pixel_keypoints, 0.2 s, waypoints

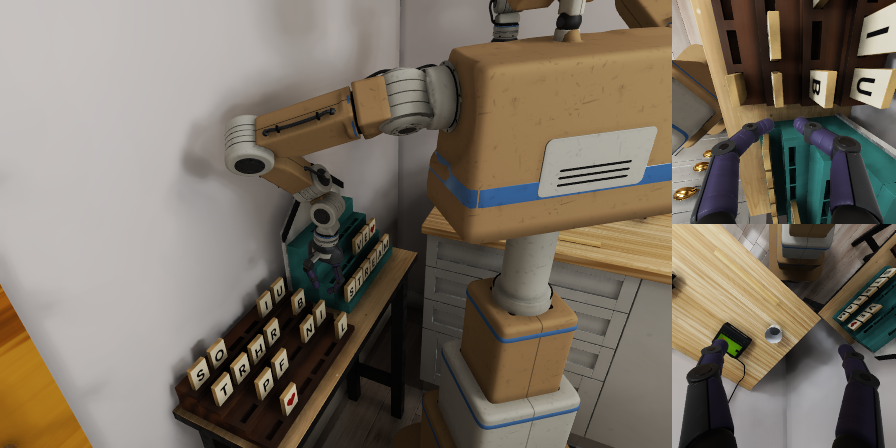R 431 -340 1187, 6 86 51, -98 14 -12, 126, tips 0 -74 146, 0 74 147. L -33 161 1148, -6 83 56, -88 -31 36, 22, tips 0 20 146, 0 -19 147. Base. Camera 1646, -6 -86 -51

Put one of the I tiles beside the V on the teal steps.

R665238500 L484549483473599486491610483t500500500i500500500 B500500500
